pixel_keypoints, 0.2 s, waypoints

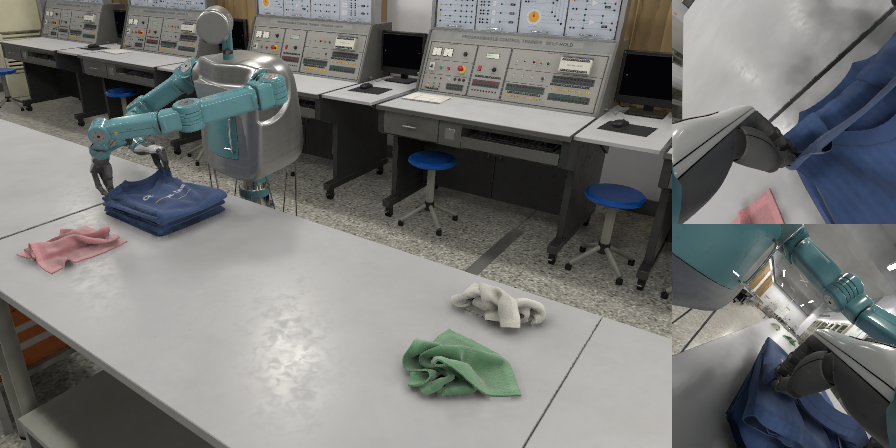R -624 -189 2094, 42 90 7, 67 -26 -70, 0, tips 14 38 125, 21 48 125, 8 49 125. L -763 -108 1924, 26 94 23, 77 -6 -64, 0, tips 15 -42 125, 22 -52 126, 4 -51 125. Base. Camera 1598, 0 -91 -42

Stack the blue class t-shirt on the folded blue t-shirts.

R316377500t506538480i497478488m497488493 L262400500276450500273451500t505465481i496526486m500510494
